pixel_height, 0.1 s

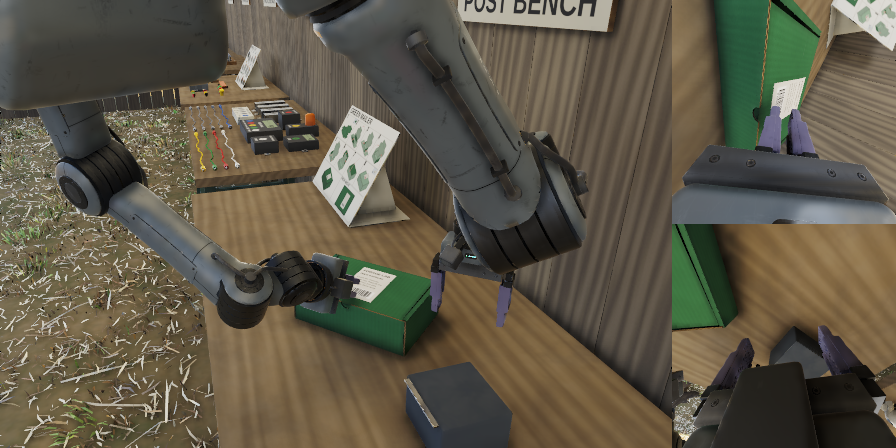R 207 468 717, 0 100 0, 90 0 -44, 94. L 17 504 853, 45 51 73, 27 -86 43, 14. Base. Camera 611, -1 40 92, 100 2 0

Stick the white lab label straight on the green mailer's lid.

R467308143 L349279121487500508486 B500500500
